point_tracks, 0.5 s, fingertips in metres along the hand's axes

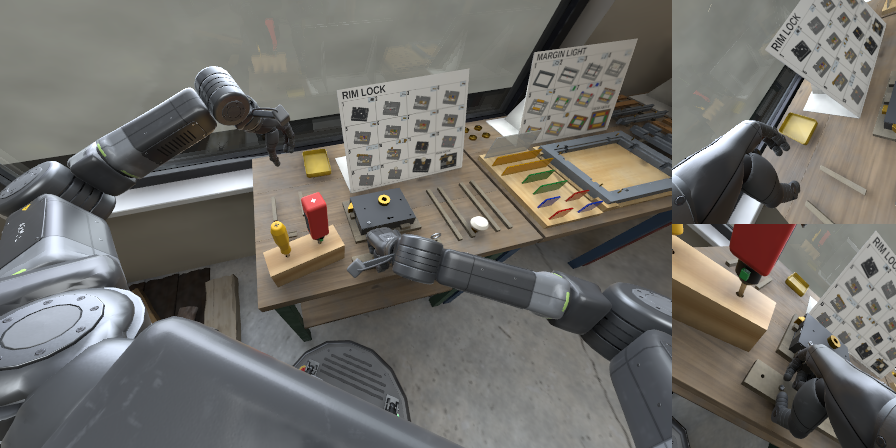R 102 92 595, 2 58 81, -23 -79 57, 8, tips 17 31 106, 18 64 108, 7 43 74, -10 40 66, -21 39 59. L -145 -188 611, 2 58 81, -35 77 -54, 46, tips 15 -17 124, 23 -77 125, 6 -77 126, -10 -40 66, -22 -39 59. Base. Head 21 51. Camera 558, -2 -58 -81
0: (380.0, 232.8, 0.498)
1: (375.5, 262.3, 0.587)
2: (372.0, 253.1, 0.603)
3 thumb: (0.017, 0.031, 0.106)
4 index: (0.018, 0.064, 0.108)
5 middle: (0.007, 0.043, 0.074)
6 ring: (-0.010, 0.040, 0.066)
7 little: (-0.021, 0.039, 0.059)
10: (270.3, 110.0, 0.514)
11: (275.8, 161.2, 0.594)
12: (287.3, 146.6, 0.629)
13 thumb: (0.015, -0.017, 0.124)
14 index: (0.023, -0.077, 0.125)
15 middle: (0.006, -0.077, 0.126)
16 ring: (-0.010, -0.040, 0.066)
17 little: (-0.022, -0.039, 0.059)
base: (0.000, 0.000, 0.000)
head: (0.366, 0.886)

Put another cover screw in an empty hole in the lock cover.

0: (379.9, 234.2, 0.503)
1: (375.4, 263.2, 0.593)
2: (371.9, 253.9, 0.609)
3 thumb: (0.017, 0.030, 0.106)
4 index: (0.018, 0.063, 0.107)
10: (270.2, 110.0, 0.514)
11: (275.8, 161.2, 0.594)
12: (287.3, 146.6, 0.629)
16 ring: (-0.010, -0.041, 0.066)
17 little: (-0.021, -0.040, 0.059)
